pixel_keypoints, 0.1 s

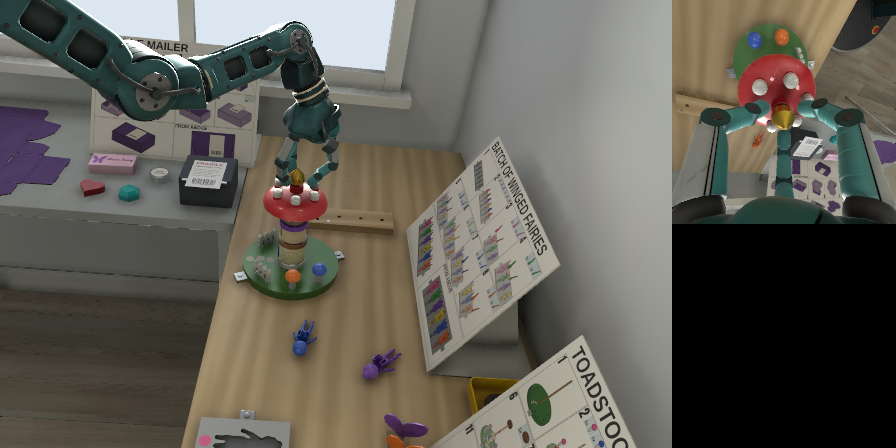R -73 -91 1083, -26 77 58, -95 -30 -3, 39, tips 0 -28 153, 24 14 152, -24 14 152. Base. Camera 785, 10 -81 -58

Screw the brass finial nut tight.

R475341500474432500447418500t500503500i498499500m502499500 B500500500
